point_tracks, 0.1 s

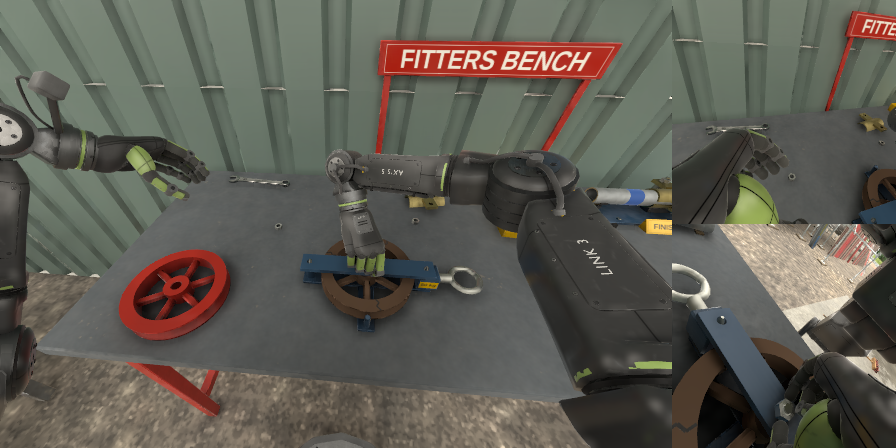R 68 94 553, -1 75 66, 34 62 -70, 12, tips 17 28 106, 17 66 107, 7 43 74, -10 40 66, -21 39 59. L -271 -78 465, 67 58 46, -7 67 -74, 58, tips 15 -10 124, 21 -83 125, 4 -83 125, -12 -84 122, -27 -86 109. Base. Head -7 42. Camera 495, 0 -74 -67
0: (370.7, 225.1, 0.474)
1: (362.1, 259.8, 0.565)
2: (368.2, 270.4, 0.542)
3: (0.017, 0.028, 0.106)
4: (0.017, 0.066, 0.107)
5: (0.007, 0.043, 0.074)
6: (-0.010, 0.040, 0.066)
7: (-0.021, 0.039, 0.059)
10: (123.0, 134.0, 0.410)
11: (180.0, 193.4, 0.436)
12: (200.8, 170.7, 0.494)
13: (0.015, -0.010, 0.124)
14: (0.021, -0.083, 0.125)
15: (0.004, -0.083, 0.125)
16: (-0.012, -0.084, 0.122)
17: (-0.027, -0.086, 0.109)
base: (0.000, 0.000, 0.000)
head: (-0.123, 0.730)

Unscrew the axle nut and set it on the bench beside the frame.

0: (370.5, 224.6, 0.475)
1: (365.4, 258.9, 0.567)
2: (365.1, 270.1, 0.543)
3: (0.018, 0.028, 0.106)
10: (123.0, 134.0, 0.410)
11: (180.0, 193.4, 0.436)
12: (200.8, 170.8, 0.494)
14: (0.021, -0.083, 0.126)
